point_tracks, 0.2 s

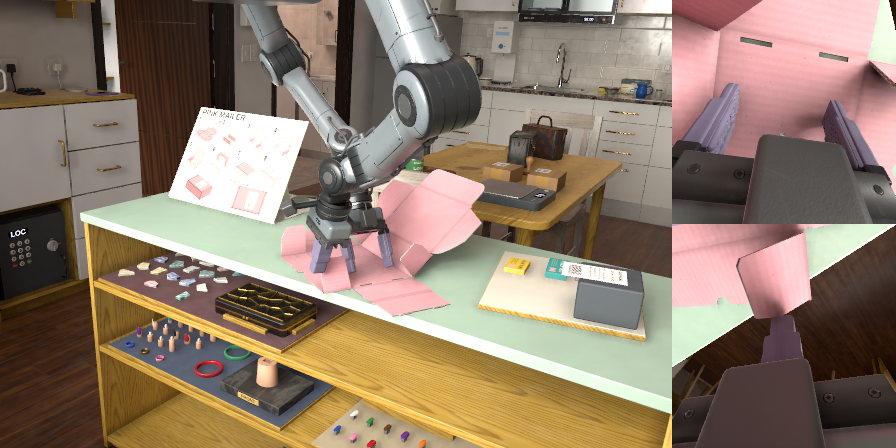R -36 85 1230, -22 85 48, 43 53 -73, 0. L 75 90 1348, 19 97 -16, -89 11 -45, 85. Base. Camera 509, 4 -95 -30
0: (330.2, 214.2, 1.173)
1: (315.1, 262.2, 1.237)
2: (319.2, 267.9, 1.223)
10: (358.1, 211.1, 1.367)
11: (348.2, 266.7, 1.325)
12: (388.9, 260.3, 1.372)
base: (0.000, 0.000, 0.000)

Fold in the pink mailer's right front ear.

0: (331.2, 216.4, 1.161)
1: (316.2, 267.8, 1.217)
2: (320.5, 272.9, 1.202)
10: (357.8, 215.0, 1.370)
11: (347.8, 270.6, 1.329)
12: (388.3, 264.0, 1.376)
